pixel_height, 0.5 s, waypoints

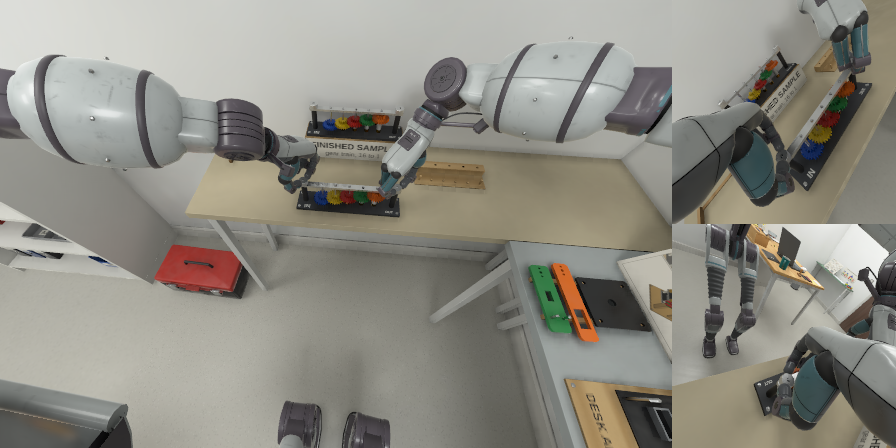R 156 501 426, 1 100 -1, -80 1 -59, 7, tips 26 38 132, 27 78 135, 9 54 82. L -89 498 451, -2 100 1, -54 0 -84, 7, tips 24 -39 132, 26 -77 135, 9 -54 82. Base. Camera 577, 0 84 54, 100 0 0

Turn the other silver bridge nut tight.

R395188077501564501493t499508497i502488494m500500498 L302181078500564499493t501490496i502514494m500498497 B500500500
